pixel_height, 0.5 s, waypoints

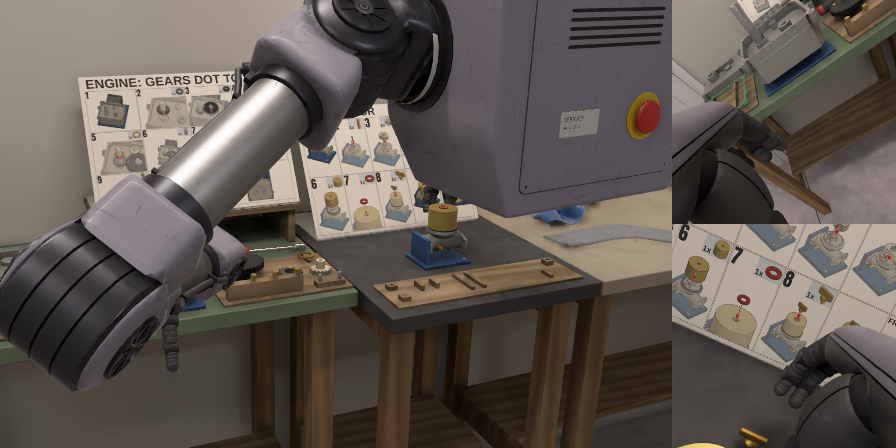R 228 522 1618, -23 97 -10, -35 1 94, 47, tips 15 18 124, 24 80 125, 5 79 125, -11 40 66, -27 38 60. L -221 479 916, 0 100 0, 50 0 -87, 96, tips 15 12 123, 26 -105 124, 5 -106 125, -16 -106 122, -40 -102 103. Base. Camera 597, 1 32 95, 100 -2 0

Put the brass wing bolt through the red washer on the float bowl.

R432222046500499501475t500512500i499484500m500485500r500500500l500500500 L156341117 B500500500
